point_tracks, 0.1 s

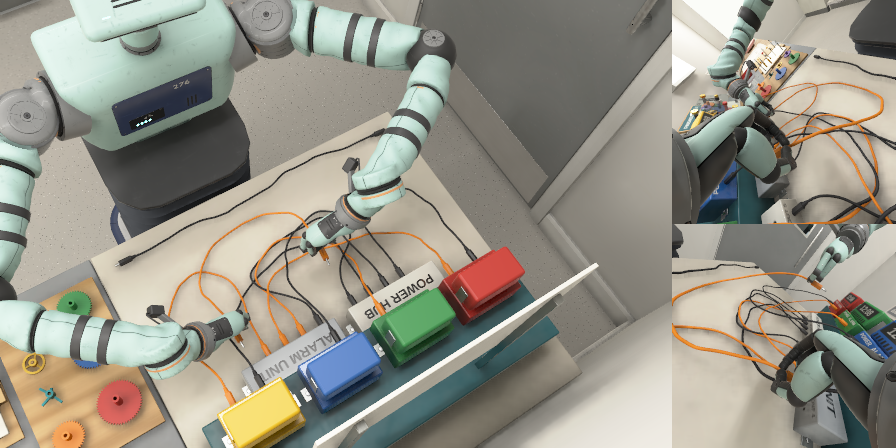R -190 192 1254, -1 26 97, 90 -42 12, 0, tips 14 32 90, 16 44 92, 5 38 53. L -32 43 1246, -8 42 91, 85 -45 28, 0, tips 13 -32 90, 16 -44 92, 6 -37 53. Base. Camera 1290, 8 -41 -91
0: (222.5, 319.2, 1.138)
1: (227.4, 329.4, 1.253)
2: (237.4, 324.6, 1.255)
3: (0.014, 0.032, 0.090)
4: (0.016, 0.044, 0.092)
5: (0.005, 0.038, 0.053)
10: (321.4, 218.7, 1.137)
11: (322.1, 243.7, 1.249)
12: (312.9, 248.8, 1.243)
13: (0.013, -0.032, 0.090)
14: (0.016, -0.044, 0.092)
15: (0.006, -0.037, 0.053)
base: (0.000, 0.000, 0.000)

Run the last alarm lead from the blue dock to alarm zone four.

0: (226.1, 327.6, 1.163)
1: (230.8, 337.2, 1.277)
2: (240.5, 332.5, 1.280)
3: (0.018, 0.053, 0.076)
4: (0.021, 0.024, 0.076)
10: (321.2, 218.6, 1.137)
11: (322.0, 243.6, 1.249)
12: (312.8, 248.7, 1.243)
13: (0.018, -0.053, 0.075)
14: (0.021, -0.024, 0.074)
